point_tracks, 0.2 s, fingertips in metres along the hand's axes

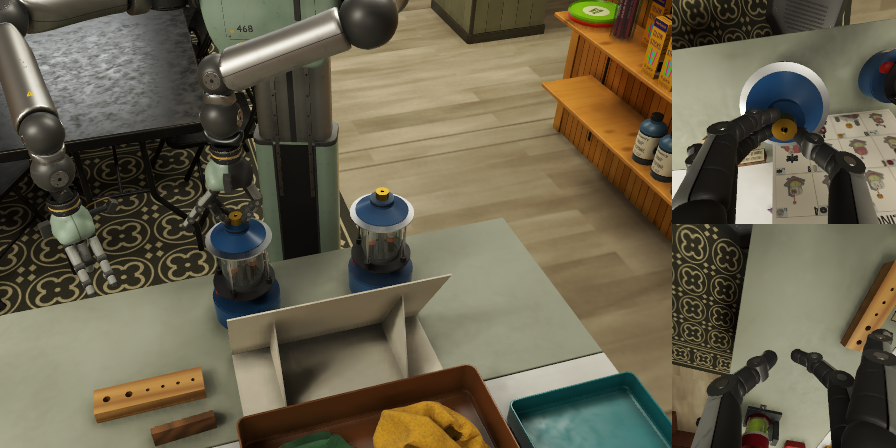R -516 83 1411, 2 78 63, 60 49 -63, 15, tips 0 -17 145, 23 96 135, 0 16 147, -23 103 129. L -205 -14 1400, 2 78 63, 100 -6 4, 20, tips 0 19 144, 23 -13 145, 0 -18 147, -23 -96 135. Base. Camera 1146, -2 -78 -63
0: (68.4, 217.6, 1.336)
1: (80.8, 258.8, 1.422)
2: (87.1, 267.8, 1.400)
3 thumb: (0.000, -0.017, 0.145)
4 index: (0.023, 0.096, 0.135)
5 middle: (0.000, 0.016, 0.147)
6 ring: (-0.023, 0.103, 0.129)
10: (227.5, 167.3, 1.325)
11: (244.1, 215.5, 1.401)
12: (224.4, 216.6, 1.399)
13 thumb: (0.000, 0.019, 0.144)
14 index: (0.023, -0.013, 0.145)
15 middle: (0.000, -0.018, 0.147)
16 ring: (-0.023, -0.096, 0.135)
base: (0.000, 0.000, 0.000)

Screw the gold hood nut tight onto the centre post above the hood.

0: (68.2, 217.5, 1.336)
1: (80.6, 258.7, 1.423)
2: (86.9, 267.7, 1.401)
4 index: (0.023, 0.100, 0.132)
6 ring: (-0.023, 0.102, 0.129)
10: (225.4, 166.5, 1.326)
11: (237.3, 217.1, 1.397)
12: (227.0, 213.9, 1.405)
13 thumb: (0.000, 0.009, 0.141)
14 index: (0.023, -0.009, 0.143)
15 middle: (0.000, -0.008, 0.143)
16 ring: (-0.023, -0.090, 0.139)
